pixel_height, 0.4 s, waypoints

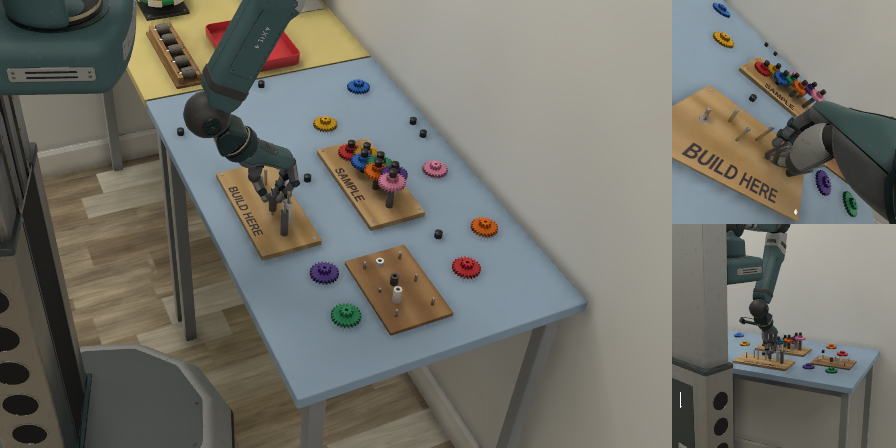R -59 1035 1216, 0 100 0, 95 0 33, 7, tips 15 36 124, 24 57 125, 7 59 125. Base. Camera 1096, 4 67 74, 100 -6 0

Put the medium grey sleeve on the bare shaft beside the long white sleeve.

R271199048500500500493t500503499i500498499m500498499 B500500500
